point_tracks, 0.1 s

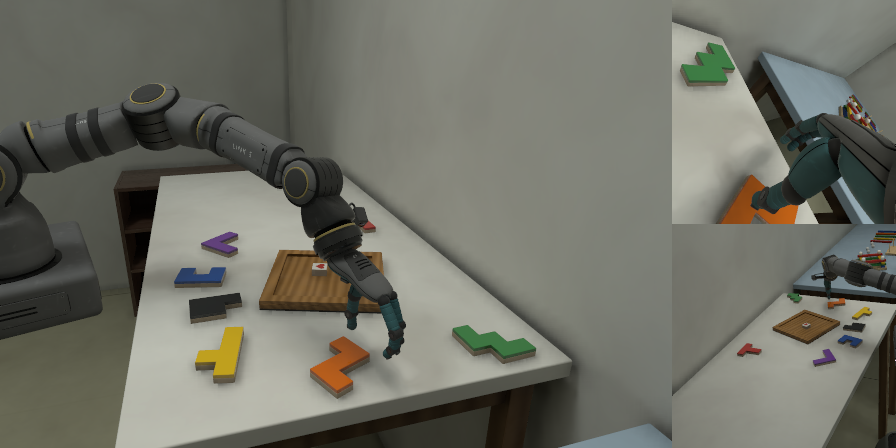R 47 145 627, 0 94 35, 64 27 -72, 64, tips 13 1 105, 18 77 105, 3 77 105. Base. Camera 1188, 0 -94 -35
0: (373.3, 249.7, 0.585)
1: (349.7, 320.3, 0.657)
2: (394.1, 347.9, 0.597)
3: (0.013, 0.001, 0.105)
4: (0.018, 0.077, 0.105)
5: (0.003, 0.077, 0.105)
base: (0.000, 0.000, 0.000)

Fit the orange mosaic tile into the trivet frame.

0: (351.8, 258.2, 0.571)
1: (329.6, 329.5, 0.643)
2: (373.7, 358.6, 0.583)
5: (0.003, 0.078, 0.105)
